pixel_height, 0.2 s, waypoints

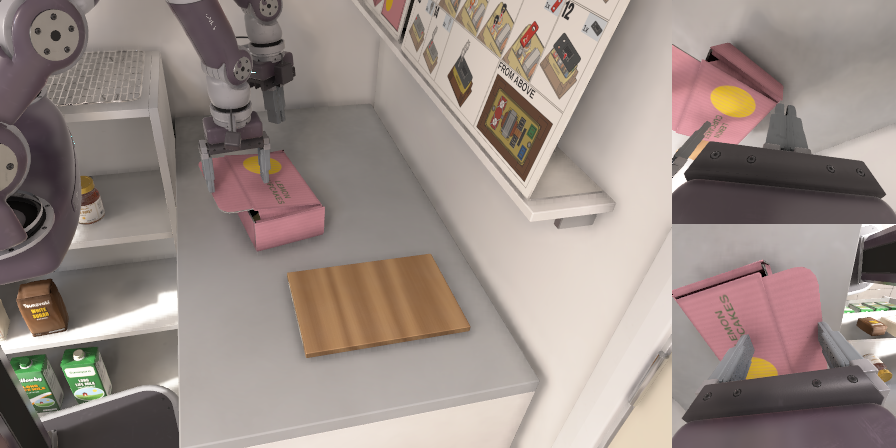R -160 577 841, 0 100 0, -94 0 -34, 90. L -103 542 1025, 10 99 -8, 58 0 81, 3. Base. Camera 683, 2 63 78, 100 -4 0

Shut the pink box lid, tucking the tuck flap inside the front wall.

R237184091500500500499 L286122129494518500497 B500500500
